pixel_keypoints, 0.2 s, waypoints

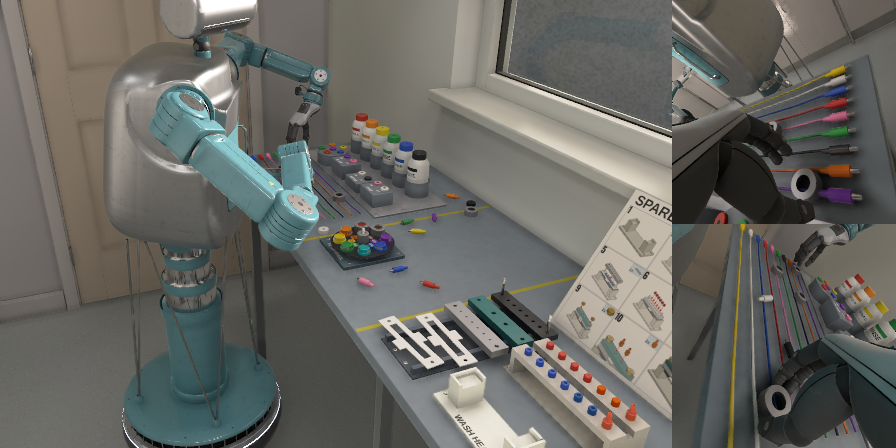R -91 -28 1630, -1 89 45, 22 -43 87, 36, tips 15 20 125, 24 70 126, 6 72 126. L -118 -255 2016, -2 89 45, 48 -39 79, 55, tips 15 -12 125, 24 -82 126, 6 -82 125. Base. Camera 725, 1 -89 -45

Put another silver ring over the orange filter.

R464419500463486506466478495t500504500i500494500m500493500 L462327500468377498458386502t500500500i500500500m500500500 B500500500
